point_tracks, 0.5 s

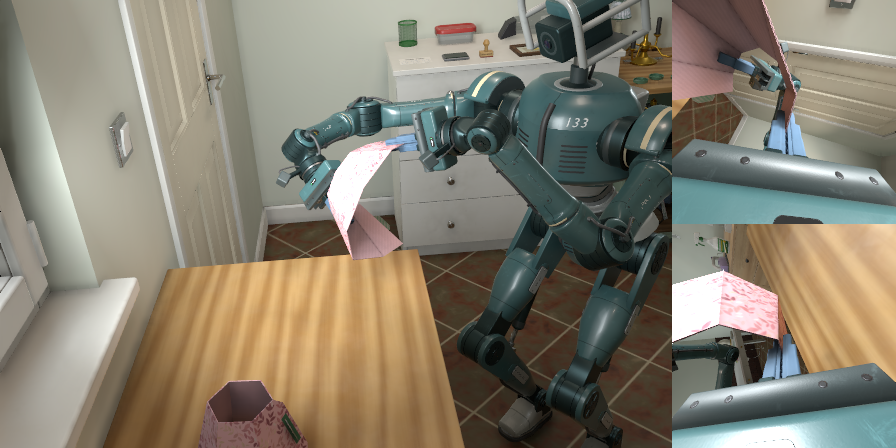R 21 -8 1416, 49 78 -38, -53 62 58, 1. L 111 -153 1314, -72 2 69, -26 -93 -24, 1. Base. Camera 1667, -8 -87 -49
0: (317.4, 175.7, 1.462)
1: (347.9, 216.2, 1.410)
2: (342.6, 222.4, 1.422)
10: (444.7, 136.6, 1.231)
11: (391.5, 138.2, 1.311)
12: (394.1, 148.5, 1.316)
base: (0.000, 0.000, 0.000)

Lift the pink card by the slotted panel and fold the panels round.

0: (333.9, 175.4, 1.486)
1: (359.6, 218.8, 1.435)
2: (352.5, 224.0, 1.444)
10: (429.0, 127.5, 1.199)
11: (386.2, 133.2, 1.298)
12: (390.8, 142.5, 1.303)
